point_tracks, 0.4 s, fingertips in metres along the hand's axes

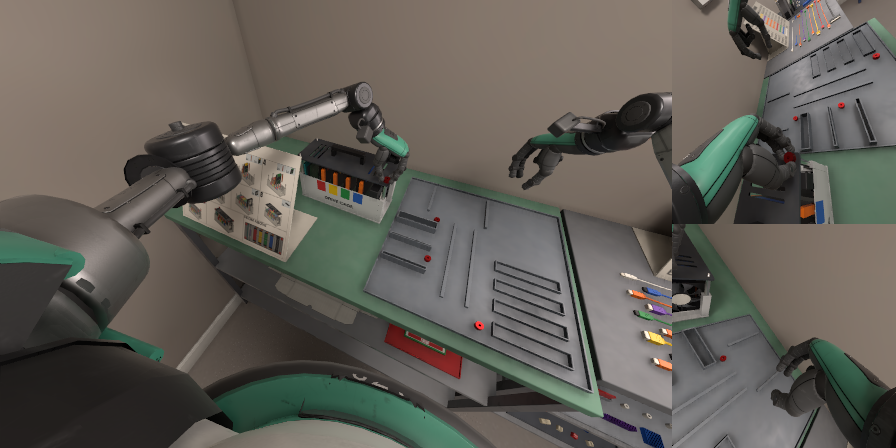R 436 -107 523, 2 65 76, 2 -76 65, 28, tips 15 25 124, 24 68 125, 7 68 125, -10 40 66, -21 39 60. L 142 -128 611, 0 63 77, -100 -2 1, 9, tips 16 -31 124, 25 -56 126, 6 -53 125, -10 -40 59, -21 -39 54. Base. Head 17 49. Camera 571, -1 -64 -77
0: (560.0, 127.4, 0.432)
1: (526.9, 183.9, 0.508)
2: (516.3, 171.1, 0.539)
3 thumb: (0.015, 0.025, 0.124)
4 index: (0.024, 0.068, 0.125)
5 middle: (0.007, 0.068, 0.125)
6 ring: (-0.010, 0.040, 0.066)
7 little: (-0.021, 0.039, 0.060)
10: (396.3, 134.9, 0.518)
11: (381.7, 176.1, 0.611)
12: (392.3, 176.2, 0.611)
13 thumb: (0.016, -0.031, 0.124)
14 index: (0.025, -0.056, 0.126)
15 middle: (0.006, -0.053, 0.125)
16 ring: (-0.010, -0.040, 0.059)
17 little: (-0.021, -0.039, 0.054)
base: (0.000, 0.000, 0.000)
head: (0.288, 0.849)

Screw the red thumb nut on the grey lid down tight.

0: (560.0, 127.1, 0.431)
1: (526.8, 183.8, 0.507)
2: (516.2, 170.9, 0.538)
4 index: (0.024, 0.067, 0.125)
5 middle: (0.007, 0.068, 0.126)
7 little: (-0.021, 0.039, 0.059)
10: (394.6, 134.4, 0.519)
11: (382.3, 175.5, 0.612)
12: (389.7, 176.4, 0.609)
13 thumb: (0.014, -0.040, 0.121)
14 index: (0.022, -0.046, 0.122)
15 middle: (0.006, -0.047, 0.123)
16 ring: (-0.010, -0.041, 0.057)
17 little: (-0.021, -0.040, 0.052)
head: (0.287, 0.847)
